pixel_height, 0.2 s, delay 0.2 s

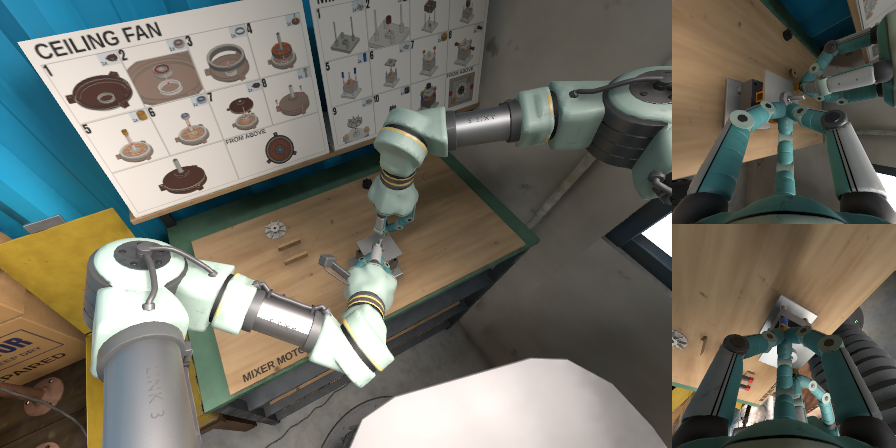R 105 546 379, 1 100 0, 45 0 -89, 0, tips 0 -8 145, 8 5 146, -4 3 144. L 75 545 301, 21 50 84, 12 -87 48, 0, tips 0 10 146, 8 -1 146, -6 -1 145. Base. Camera 683, -1 82 58, 100 1 0

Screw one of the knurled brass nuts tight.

R384228131499608500500t500512493i483491489m511493493 L374258134499500500500t500497499i496498498m503495500 B500500500
